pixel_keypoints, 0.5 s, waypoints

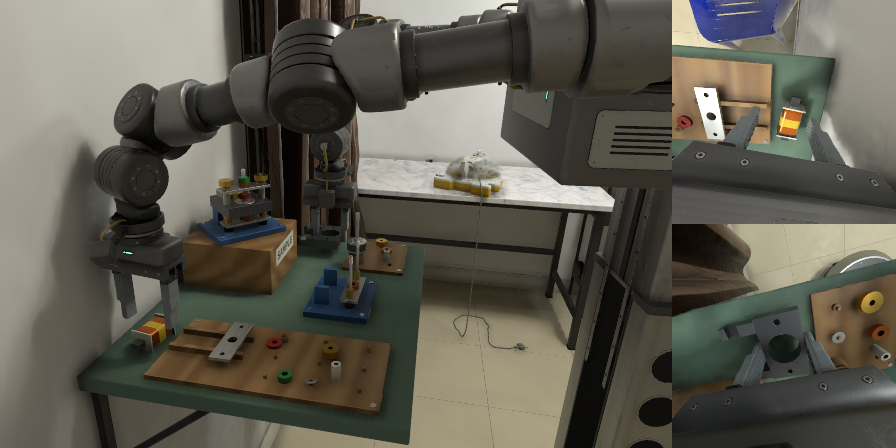R -13 24 1080, -1 94 35, 98 8 -19, 52. L -272 131 705, -1 94 34, -94 -13 32, 66. Base. Camera 435, 2 -94 -35

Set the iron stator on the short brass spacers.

R499368415484453418513456418 L304518497291622498339640497 B500500499
